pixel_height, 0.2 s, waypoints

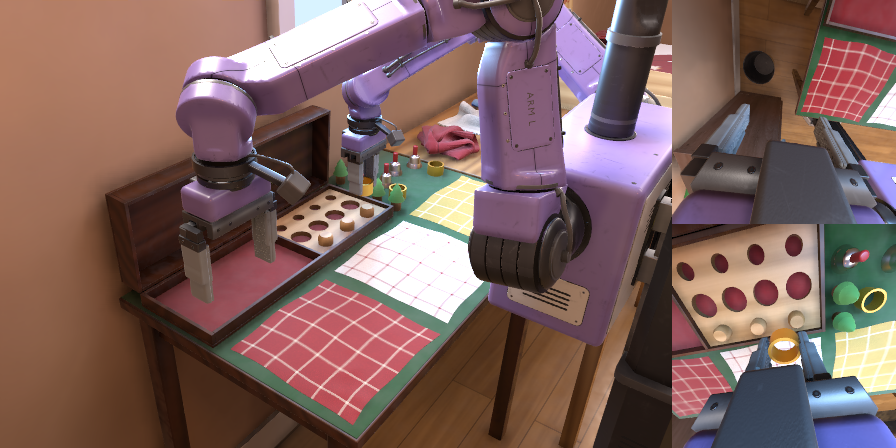R 60 588 1163, 0 100 0, 61 0 79, 41. L -120 424 611, 0 100 0, 61 0 79, 94. Base. Camera 692, 0 51 86, 100 0 0

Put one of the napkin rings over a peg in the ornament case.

R345193104500500501496 L234269268500500500500 B500500500
